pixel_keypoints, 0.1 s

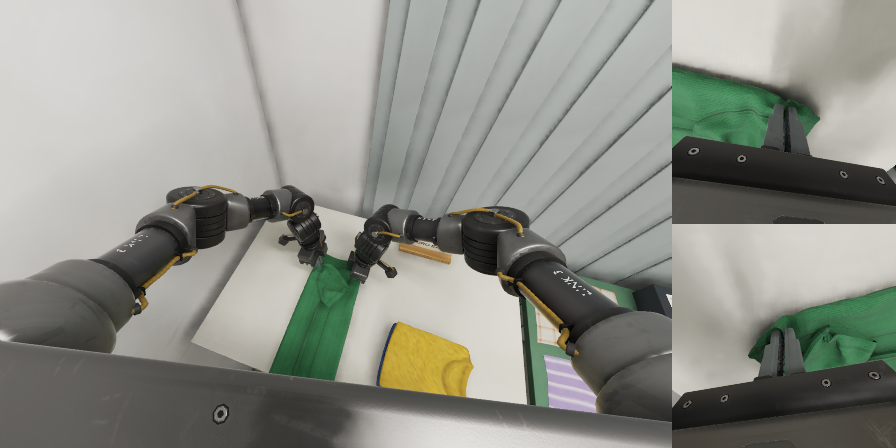R 68 167 850, -14 55 83, -32 77 -56, 4. L -61 130 877, 13 62 78, 32 -77 56, 4. Base. Head 6 54. Camera 821, 0 -59 -81

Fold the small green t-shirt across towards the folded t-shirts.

R528550471520567479517581472 L472526472481549479478562473 B500500500
